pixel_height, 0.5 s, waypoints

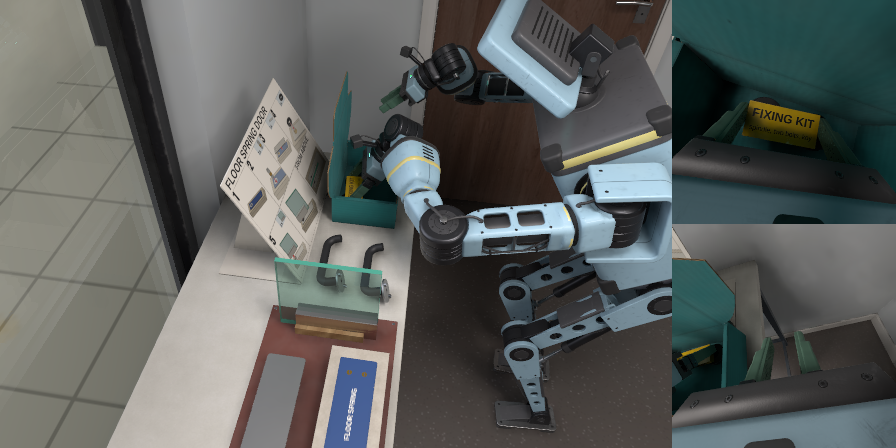R 139 841 1363, -73 68 12, 17 0 99, 30. L 46 942 1128, -55 83 3, 6 1 100, 94. Base. Camera 972, 0 69 72, 100 0 0

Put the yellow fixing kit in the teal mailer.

R384103130 L352186030500500500515 B500500500
